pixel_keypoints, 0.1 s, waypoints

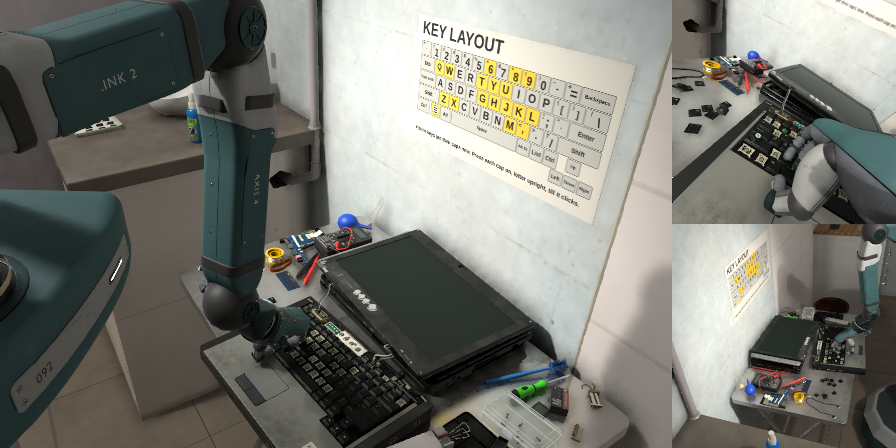R -98 220 942, -20 73 65, 81 -25 53, 14, tips 17 26 107, 17 68 108, 6 43 74. Base. Camera 695, 0 -86 -51

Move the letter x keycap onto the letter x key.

R453620497433692496453680499t500500500i500500500m500500500 B500500500
